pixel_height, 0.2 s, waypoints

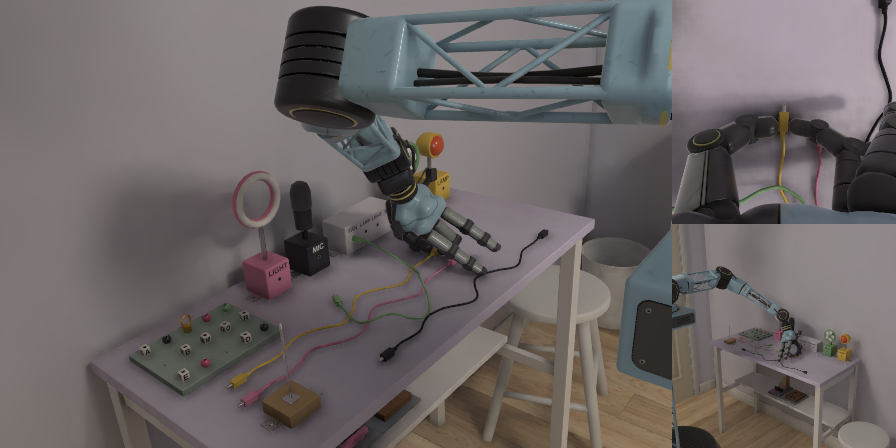R 156 618 1213, 37 88 29, 73 -9 -67, 12, tips 0 -19 157, 30 125 157, 0 16 160, -30 124 157. Camera 625, -3 40 91, 100 9 0

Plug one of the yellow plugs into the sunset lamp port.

R435253001501501500493t500502501i500500500m500495500r500500500
